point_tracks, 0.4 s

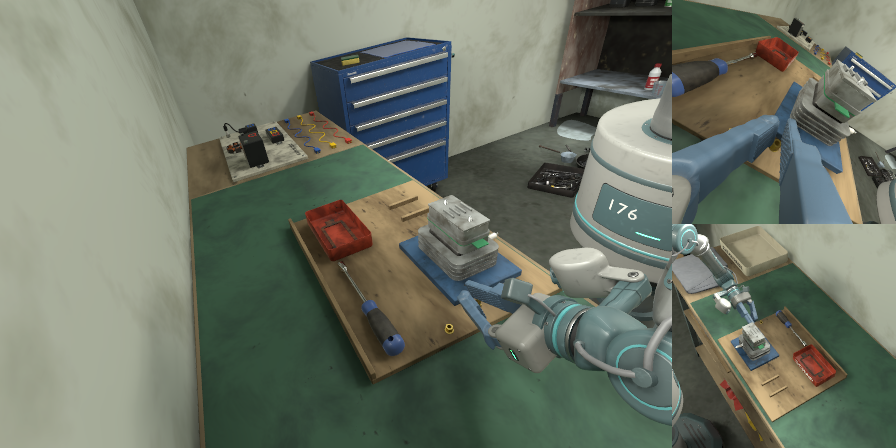R 215 108 523, -32 -8 95, 78 -59 21, 9. Base. Camera 1317, -16 -80 -57
0: (542.3, 319.0, 0.409)
1: (466.5, 298.2, 0.520)
2: (479.2, 286.5, 0.526)
base: (0.000, 0.000, 0.000)

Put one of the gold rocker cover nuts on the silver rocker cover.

0: (549.1, 257.0, 0.376)
1: (466.0, 249.0, 0.486)
2: (478.0, 238.1, 0.491)
